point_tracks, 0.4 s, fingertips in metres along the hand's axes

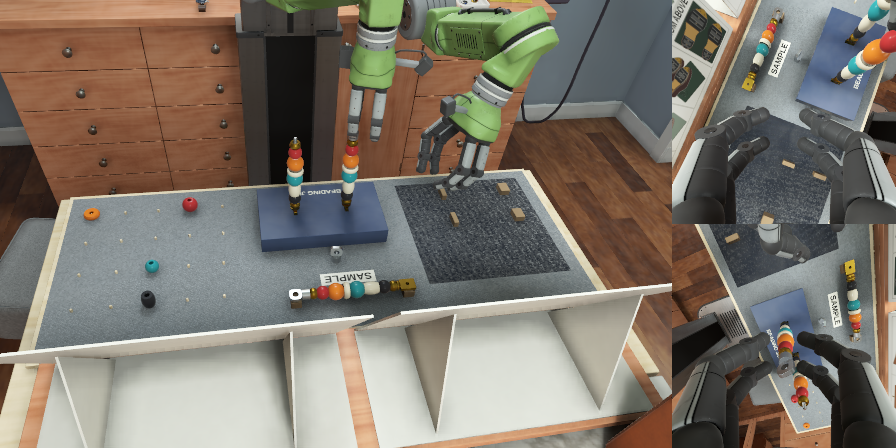R 50 -168 900, -6 70 71, -14 70 -70, 28, tips 18 -22 147, 18 22 147, -18 22 146, -18 -22 147. L 176 -84 911, -43 77 48, -49 -64 59, 31, tips 18 23 147, 18 -23 147, -18 -24 146, -18 24 147. Base. Camera 757, 6 -70 -71
0: (372.5, 58.9, 0.815)
1: (365.9, 116.2, 0.917)
2: (363.1, 132.2, 0.883)
3 thumb: (0.018, -0.022, 0.147)
4 index: (0.018, 0.022, 0.147)
5 middle: (-0.018, 0.022, 0.146)
6 ring: (-0.018, -0.022, 0.147)
10: (475.5, 113.6, 0.854)
11: (428.1, 165.4, 0.926)
12: (446.0, 182.8, 0.896)
13 thumb: (0.018, 0.023, 0.147)
14 index: (0.018, -0.023, 0.147)
15 middle: (-0.018, -0.024, 0.146)
16 ring: (-0.018, 0.024, 0.147)
base: (0.000, 0.000, 0.000)

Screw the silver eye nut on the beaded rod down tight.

0: (368.5, 54.2, 0.824)
1: (351.3, 113.0, 0.920)
2: (371.5, 125.0, 0.899)
3 thumb: (0.018, -0.021, 0.147)
4 index: (0.018, 0.021, 0.147)
10: (475.3, 113.5, 0.854)
11: (427.9, 165.2, 0.926)
12: (445.8, 182.7, 0.896)
13 thumb: (0.018, 0.024, 0.146)
14 index: (0.018, -0.024, 0.147)
16 ring: (-0.018, 0.025, 0.147)
